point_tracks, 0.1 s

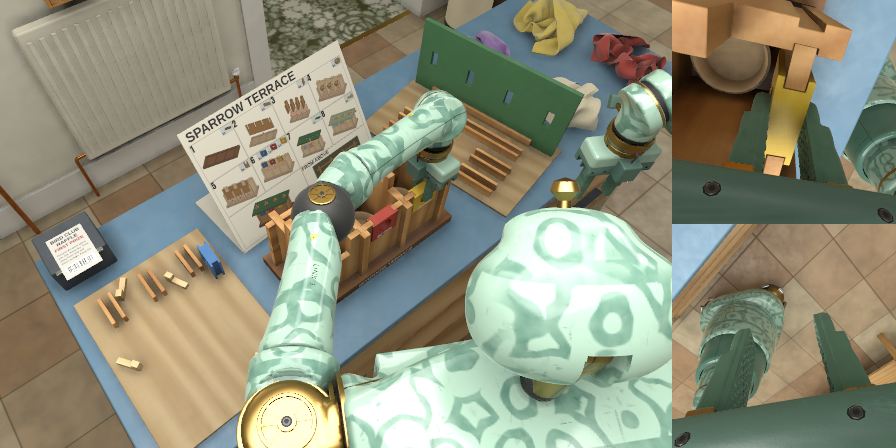R 458 -62 929, 0 55 84, 99 -11 7, 44. L 176 -68 1059, 0 55 83, 61 66 -44, 21. Base. Camera 1005, 0 -55 -83
0: (623.3, 142.9, 0.828)
1: (575.0, 190.3, 0.926)
2: (609.3, 186.4, 0.931)
10: (430.6, 149.7, 0.959)
11: (428.6, 195.7, 1.050)
12: (414.7, 183.0, 1.068)
base: (0.000, 0.000, 0.000)

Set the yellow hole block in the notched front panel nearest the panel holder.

0: (623.2, 142.9, 0.828)
1: (574.9, 190.3, 0.927)
2: (609.3, 186.5, 0.931)
10: (430.2, 150.2, 0.959)
11: (432.1, 199.7, 1.045)
12: (410.5, 179.8, 1.073)
